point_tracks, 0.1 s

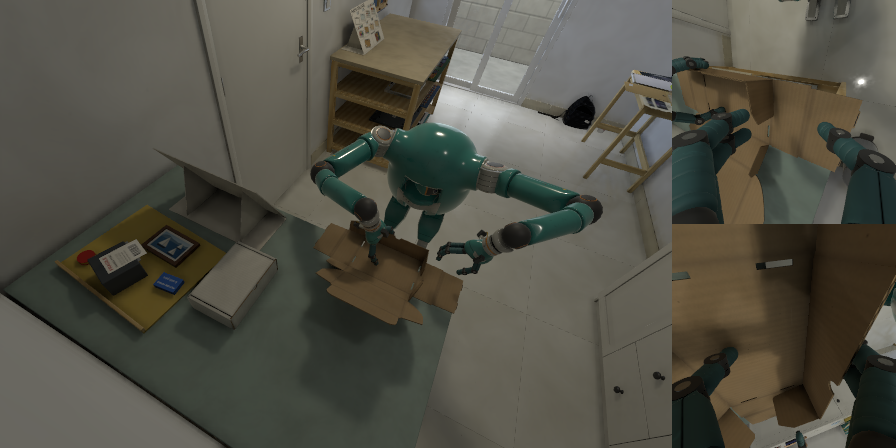R 170 88 1147, 34 57 75, 47 -79 38, 101, tips 0 -60 145, 12 58 147, -12 57 147. L 380 131 1048, -49 42 76, 77 62 16, 75, tips 0 47 146, 12 -46 147, -12 -45 146. Base. Camera 1794, 7 -65 -75
0: (373.7, 229.0, 1.057)
1: (374.7, 261.2, 1.123)
2: (388.6, 233.8, 1.170)
3: (0.000, -0.060, 0.145)
4: (0.012, 0.058, 0.147)
5: (-0.012, 0.057, 0.147)
10: (480.1, 249.5, 0.956)
11: (459.8, 270.8, 1.055)
12: (439.4, 253.8, 1.040)
13: (0.000, 0.047, 0.146)
14: (0.012, -0.046, 0.147)
15: (-0.012, -0.045, 0.146)
base: (0.000, 0.000, 0.000)

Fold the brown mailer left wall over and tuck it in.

0: (373.0, 231.8, 1.064)
1: (374.3, 262.1, 1.137)
2: (387.9, 235.2, 1.177)
3: (0.000, -0.058, 0.146)
5: (-0.012, 0.055, 0.147)
10: (502.4, 258.6, 0.960)
11: (473.9, 276.2, 1.060)
12: (457.9, 258.6, 1.030)
13: (0.000, 0.046, 0.145)
